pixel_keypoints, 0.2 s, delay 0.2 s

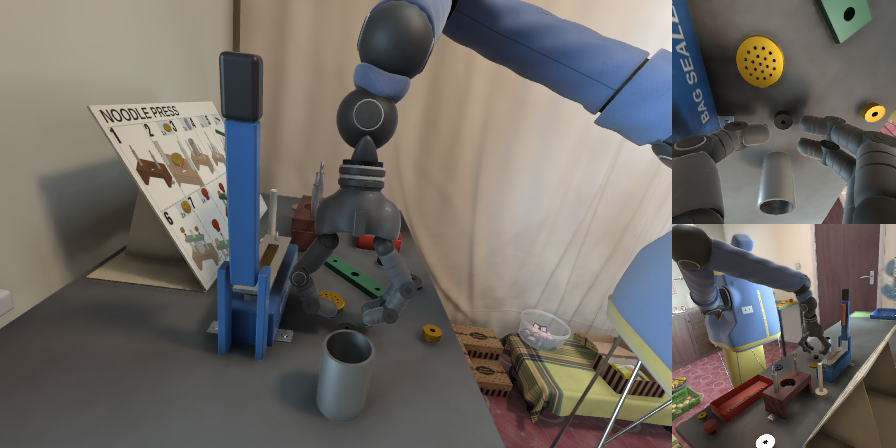R 18 128 462, -8 99 15, 100 8 -1, 33, tips 0 -28 159, 15 27 160, -15 27 160. Base. Camera 316, 12 -93 -36

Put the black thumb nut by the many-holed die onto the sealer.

R517531519489653518530658518t500500500i500501500m500500500 B500500500
